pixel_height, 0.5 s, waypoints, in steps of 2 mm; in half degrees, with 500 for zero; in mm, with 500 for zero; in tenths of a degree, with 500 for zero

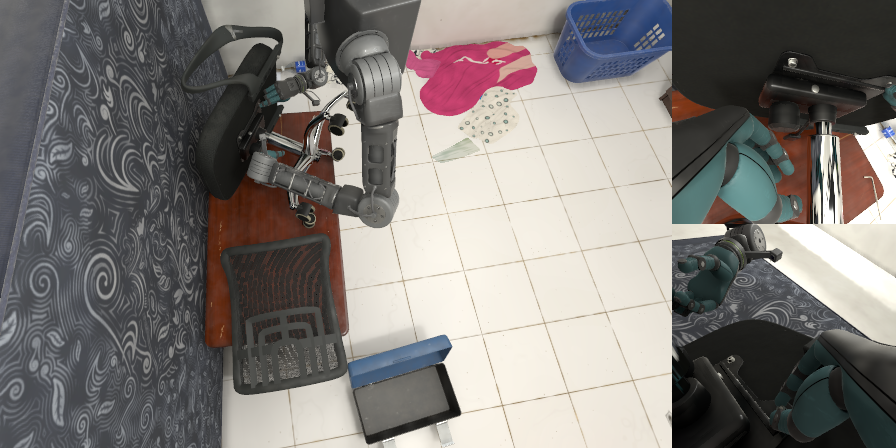R -246 1154 864, -90 34 -29, -13 -82 -56, 0, tips 15 38 124, 17 57 125, 6 45 63, -10 43 56. L -190 1173 676, 53 62 58, 82 -55 -17, 22, tips 15 -29 124, 21 -66 126, 4 -66 125, -12 -66 122. Base. Camera 1839, 1 94 34, 100 -1 0

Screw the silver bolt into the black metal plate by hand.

R262104342438494523500t502511496i501490497m500500500r500500501 L276153333500500500501t500501499i500500500m500500499r500501500 B500500500
